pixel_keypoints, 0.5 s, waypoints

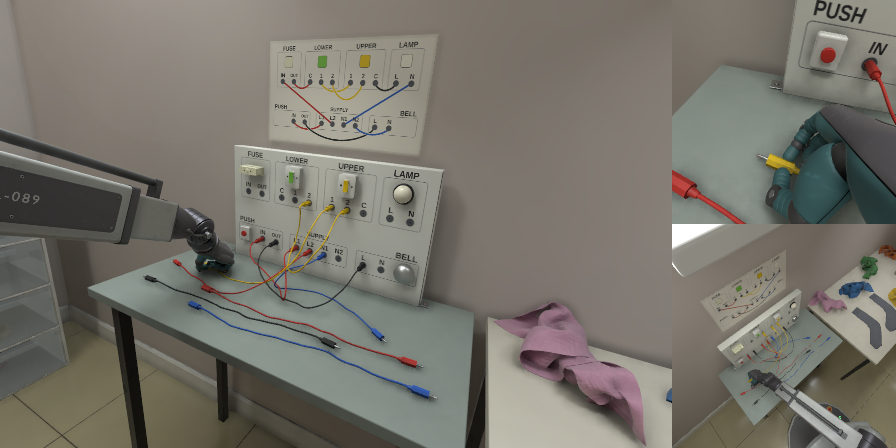R -369 132 893, -49 74 45, 58 -11 80, 0, tips 18 36 104, 19 58 103, 7 33 77, -8 29 70, -16 30 60. Base. Camera 1191, 8 -95 -29

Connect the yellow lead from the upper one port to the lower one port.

R396483435386530465397529463t500503497i501494497m500500494r500500495l500501499 B500500500
